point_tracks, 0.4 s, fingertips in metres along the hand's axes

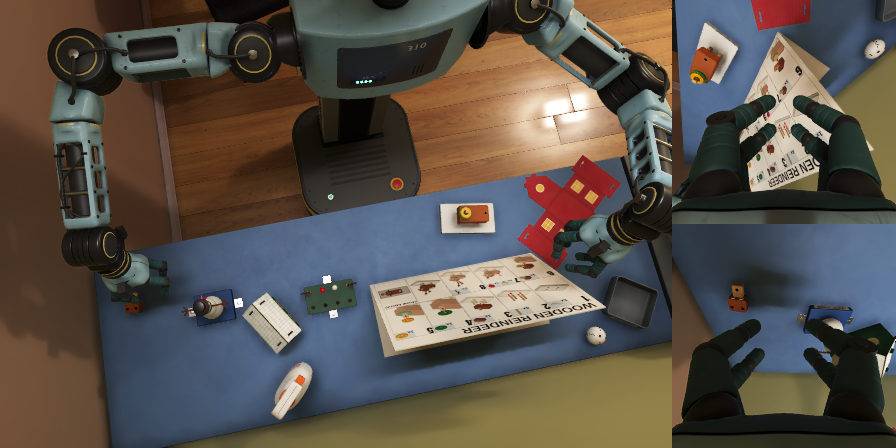R -398 134 989, 8 43 90, 96 -27 5, 46, tips 19 -32 131, 19 31 131, -19 31 131, -19 -31 131. L 453 60 904, -19 37 91, 67 72 -16, 17, tips 18 17 131, 19 -16 131, -19 -17 131, -19 16 131. Base. Camera 1869, 0 -18 -98
0: (119.4, 266.3, 0.881)
1: (132.0, 290.5, 0.987)
2: (162.7, 281.9, 0.990)
3 thumb: (0.019, -0.032, 0.131)
4 index: (0.019, 0.031, 0.131)
5 middle: (-0.019, 0.031, 0.131)
6 ring: (-0.019, -0.031, 0.131)
10: (614.3, 231.8, 0.795)
11: (576.1, 260.8, 0.901)
12: (561.8, 246.7, 0.907)
13 thumb: (0.018, 0.017, 0.131)
14 index: (0.019, -0.016, 0.131)
15 middle: (-0.019, -0.017, 0.131)
16 ring: (-0.019, 0.016, 0.131)
base: (0.000, 0.000, 0.000)

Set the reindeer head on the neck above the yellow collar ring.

0: (99.1, 292.2, 0.928)
1: (110.0, 311.7, 1.034)
2: (140.0, 308.1, 1.035)
3 thumb: (0.019, -0.031, 0.131)
10: (614.4, 231.8, 0.795)
11: (576.1, 260.8, 0.901)
12: (561.9, 246.8, 0.907)
16 ring: (-0.019, 0.017, 0.131)
